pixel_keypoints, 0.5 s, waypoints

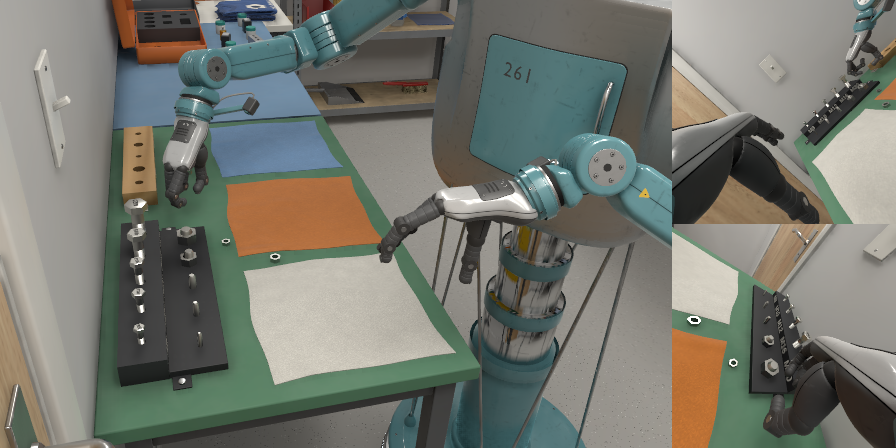R -248 -39 1079, -4 85 53, -34 48 -81, 19, tips 16 23 107, 17 71 108, 6 43 74. L 112 46 775, -45 79 42, 88 30 37, 96, tips 15 12 123, 21 -106 124, 4 -106 125. Base. Camera 1430, 4 -85 -53

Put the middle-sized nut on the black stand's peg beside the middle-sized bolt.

R344316658356397645343406655t501503499i500497500m500500500 L643435500628574500550534500
